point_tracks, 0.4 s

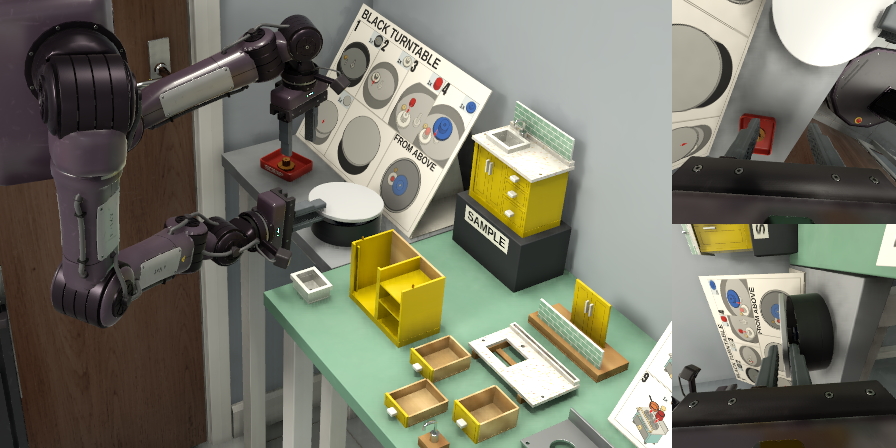R -33 -24 1963, 75 -25 61, -12 86 50, 13. L -69 -153 2075, -3 83 56, -60 43 -67, 60. Base. Camera 1154, 3 -83 -56
0: (261.9, 226.7, 1.890)
1: (317.1, 201.3, 1.955)
2: (315.1, 217.6, 1.972)
10: (298.3, 82.5, 2.008)
11: (283.9, 148.9, 2.048)
12: (310.8, 132.5, 2.102)
base: (0.000, 0.000, 0.000)

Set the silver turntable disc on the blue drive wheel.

0: (259.3, 229.4, 1.889)
1: (314.7, 203.8, 1.954)
2: (312.7, 220.1, 1.970)
10: (298.6, 82.6, 2.007)
11: (284.1, 149.0, 2.048)
12: (311.0, 132.6, 2.102)
